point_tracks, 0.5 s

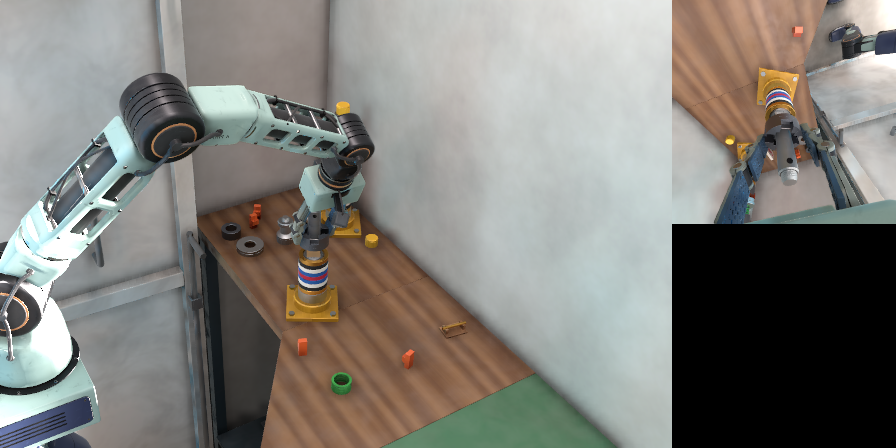R -41 10 1556, -22 52 83, -89 23 -39, 57. Base. Camera 1092, 4 -82 -57
0: (326.9, 193.8, 1.457)
1: (331.4, 223.8, 1.571)
2: (294.8, 233.3, 1.541)
base: (0.000, 0.000, 0.000)

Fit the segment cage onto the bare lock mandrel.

0: (325.9, 206.2, 1.473)
1: (327.6, 235.9, 1.585)
2: (297.3, 243.9, 1.560)
